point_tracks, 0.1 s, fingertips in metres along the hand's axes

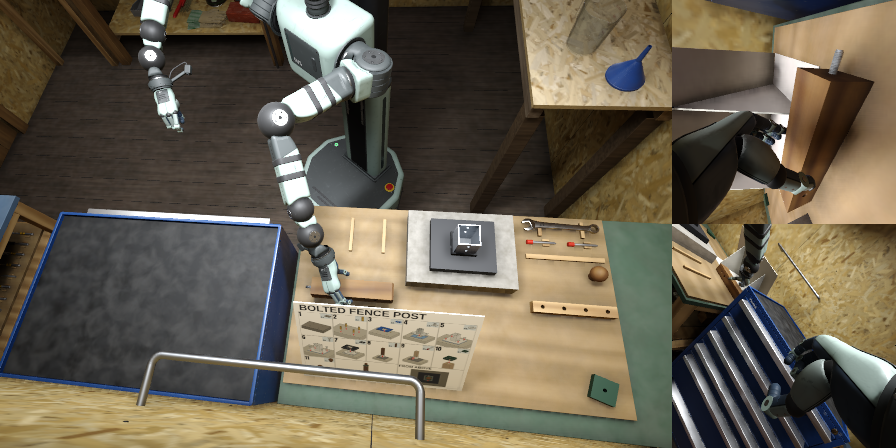R -461 -289 1154, 17 66 73, 21 70 -68, 20, tips 14 17 90, 14 62 92, 5 36 62, -8 34 56. L 26 180 1086, 64 35 69, 10 -92 37, 67, tips 13 0 105, 18 -78 107, 4 -79 105, -10 -80 102. Base. Camera 1136, -9 -38 -92
0: (161.8, 90.7, 1.067)
1: (182.2, 123.7, 1.168)
2: (181.4, 130.6, 1.141)
3 thumb: (0.014, 0.017, 0.090)
4 index: (0.014, 0.062, 0.092)
5 middle: (0.005, 0.036, 0.062)
6 ring: (-0.008, 0.034, 0.056)
10: (315.7, 275.8, 1.003)
11: (345.6, 271.5, 1.102)
12: (342.7, 301.7, 1.070)
13 thumb: (0.013, 0.000, 0.105)
14 index: (0.018, -0.078, 0.107)
15 middle: (0.004, -0.079, 0.105)
16 ring: (-0.010, -0.080, 0.102)
base: (0.000, 0.000, 0.000)

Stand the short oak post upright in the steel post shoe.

0: (161.8, 90.8, 1.067)
1: (182.2, 123.7, 1.168)
2: (181.5, 130.7, 1.141)
3 thumb: (0.014, 0.016, 0.090)
4 index: (0.014, 0.062, 0.091)
5 middle: (0.005, 0.037, 0.062)
6 ring: (-0.008, 0.034, 0.055)
10: (316.7, 277.6, 1.019)
11: (346.0, 273.3, 1.117)
12: (343.2, 303.1, 1.085)
13 thumb: (0.013, 0.001, 0.105)
14 index: (0.018, -0.082, 0.105)
